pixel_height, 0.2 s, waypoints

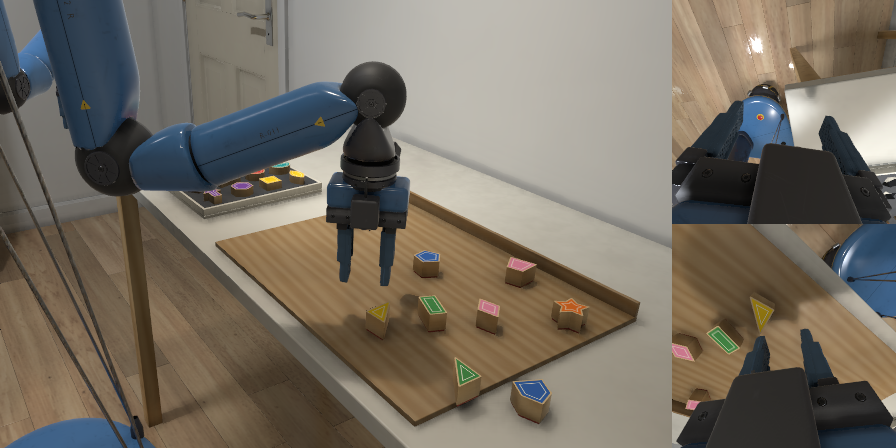R 44 388 729, 0 100 1, -99 0 16, 40. L -544 394 1436, 0 100 0, 97 0 23, 94. Base. Camera 462, 1 41 91, 100 -2 0

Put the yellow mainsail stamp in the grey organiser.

R375285069499504499500 L091120068500502500500 B500500500
